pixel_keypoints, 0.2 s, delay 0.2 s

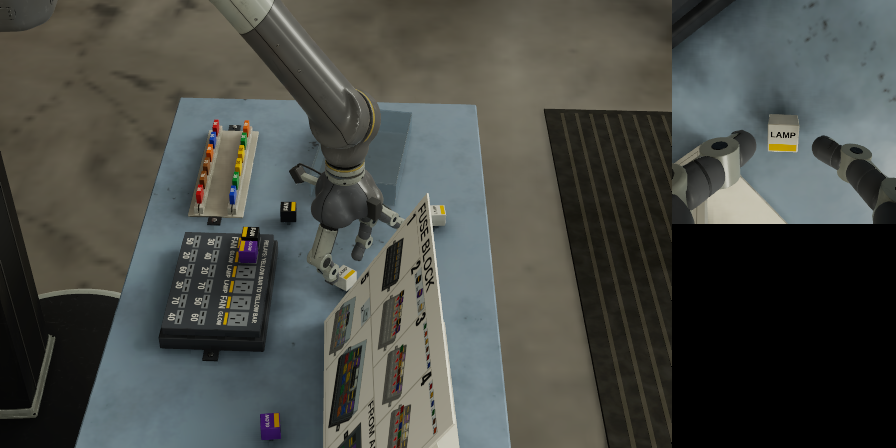R 15 59 1673, 1 77 64, 62 -51 60, 45, tips 0 -35 176, 30 125 157, 0 34 178, -30 122 159. Camera 2027, 0 -77 -64

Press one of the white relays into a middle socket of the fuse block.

R509486510495587508521553510t500500500i500500500m500500500r500504497
